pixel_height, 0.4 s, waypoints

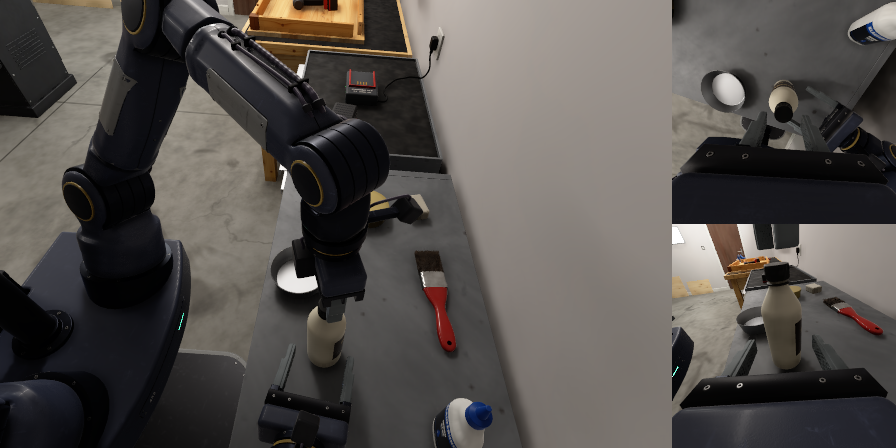R 8 539 199, 18 26 95, 98 0 -19, 80. L 16 422 244, 0 100 0, 24 0 -97, 48. Camera 619, 4 75 66, 100 -6 0

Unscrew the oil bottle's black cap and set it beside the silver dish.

R327325064500500500500 L327302172500499500500
